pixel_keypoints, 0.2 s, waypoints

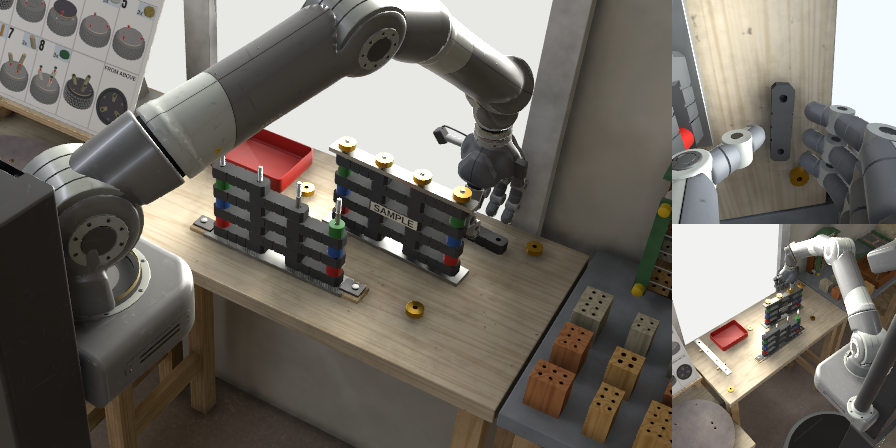R 250 -14 1746, 1 71 70, 61 -56 56, 39, tips 0 -33 176, 30 29 178, 0 29 178, -30 29 178. Base. Camera 1975, 6 -77 -63

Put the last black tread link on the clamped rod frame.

R649422507635513507652484506t500500500i500500500m500500500r500500500 B500500500
